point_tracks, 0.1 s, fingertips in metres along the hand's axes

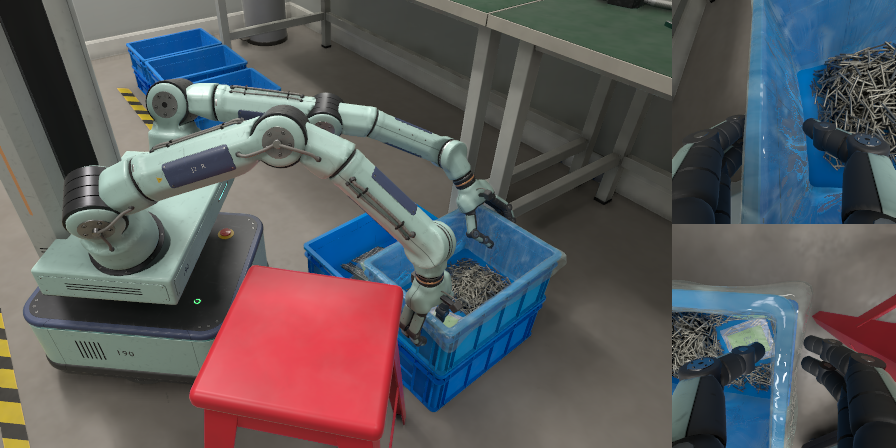R 218 238 1214, 12 71 69, -78 49 -38, 49, tips 0 -37 177, 15 35 178, -15 35 178. L 465 29 1494, 55 80 24, -75 60 -26, 48, tips 0 36 177, 15 -35 178, -15 -35 178. Camera 1248, -1 -78 -63
0: (428.1, 292.9, 1.131)
1: (438.1, 316.2, 1.227)
2: (417.0, 332.9, 1.201)
3 thumb: (0.000, -0.037, 0.177)
4 index: (0.015, 0.035, 0.178)
5 middle: (-0.015, 0.035, 0.178)
10: (475.6, 199.5, 1.465)
11: (487.9, 240.3, 1.485)
12: (503.8, 226.0, 1.503)
13 thumb: (0.000, 0.036, 0.177)
14 index: (0.015, -0.035, 0.178)
15 middle: (-0.015, -0.035, 0.178)

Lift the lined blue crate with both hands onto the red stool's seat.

0: (428.0, 293.9, 1.133)
1: (438.0, 317.1, 1.229)
2: (416.9, 333.8, 1.203)
10: (475.5, 200.3, 1.466)
11: (487.9, 241.1, 1.485)
12: (503.8, 226.7, 1.503)
13 thumb: (0.000, 0.037, 0.177)
